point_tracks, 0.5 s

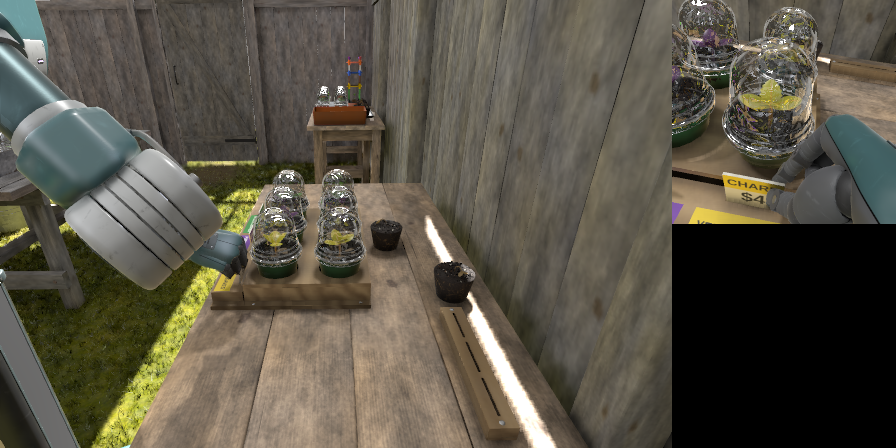R -199 82 760, 15 56 81, 99 -1 -17, 0, tips 16 39 125, 17 54 126, 6 45 63, -10 43 56, -22 42 51. Base. Camera 470, -1 -90 -43
0: (213.0, 231.1, 0.663)
1: (232.6, 263.2, 0.762)
2: (241.9, 263.3, 0.759)
3: (0.016, 0.039, 0.125)
4: (0.017, 0.054, 0.126)
5: (0.006, 0.045, 0.063)
6: (-0.010, 0.043, 0.056)
7: (-0.022, 0.042, 0.051)
base: (0.000, 0.000, 0.000)

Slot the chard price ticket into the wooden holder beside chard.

0: (212.9, 232.0, 0.664)
1: (231.8, 264.1, 0.764)
2: (243.3, 264.1, 0.759)
3: (0.015, 0.033, 0.125)
4: (0.016, 0.062, 0.126)
5: (0.006, 0.044, 0.067)
6: (-0.010, 0.042, 0.059)
7: (-0.022, 0.041, 0.054)
